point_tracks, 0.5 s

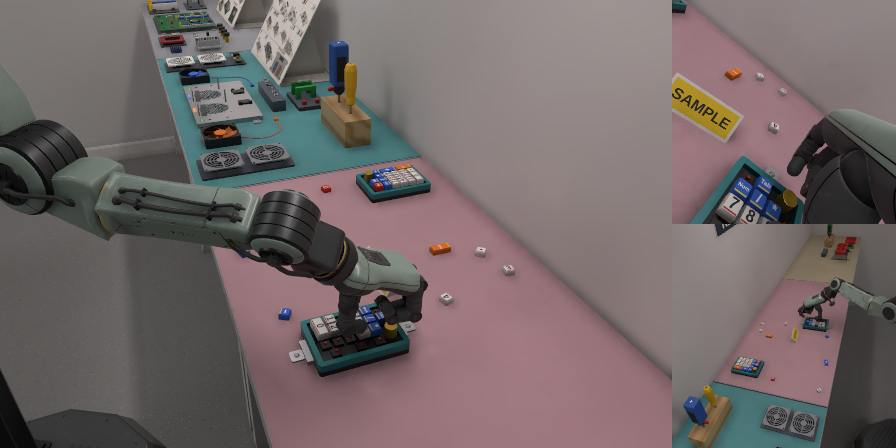R 69 144 817, 10 81 58, 92 -30 27, 33, tips 20 20 133, 21 93 135, 8 52 89, -13 48 80. Base. Camera 603, 0 -84 -54
0: (377.7, 257.4, 0.748)
1: (365.8, 327.1, 0.810)
2: (398.1, 314.5, 0.824)
3: (0.020, 0.020, 0.133)
4: (0.021, 0.093, 0.135)
5: (0.008, 0.052, 0.089)
6: (-0.013, 0.048, 0.080)
base: (0.000, 0.000, 0.000)

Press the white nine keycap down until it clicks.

0: (373.2, 255.9, 0.744)
1: (361.4, 326.1, 0.806)
2: (394.5, 313.3, 0.821)
3: (0.020, 0.020, 0.134)
4: (0.020, 0.093, 0.135)
